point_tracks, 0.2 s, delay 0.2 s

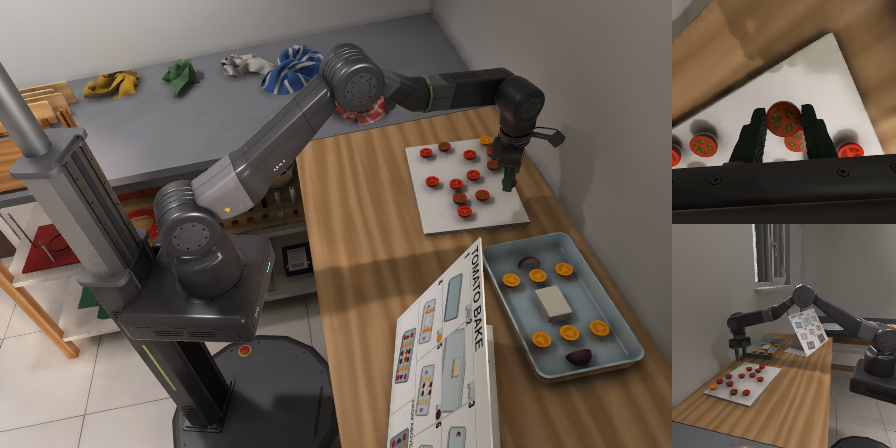R 412 -102 1246, 13 70 71, -39 69 -61, 32. Base. Camera 938, -13 -70 -71
0: (513.9, 139.3, 1.162)
1: (510.2, 173.2, 1.262)
2: (506.1, 187.1, 1.231)
base: (0.000, 0.000, 0.000)

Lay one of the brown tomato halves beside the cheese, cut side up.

0: (521.0, 157.3, 1.088)
1: (516.5, 192.2, 1.188)
2: (511.9, 206.7, 1.158)
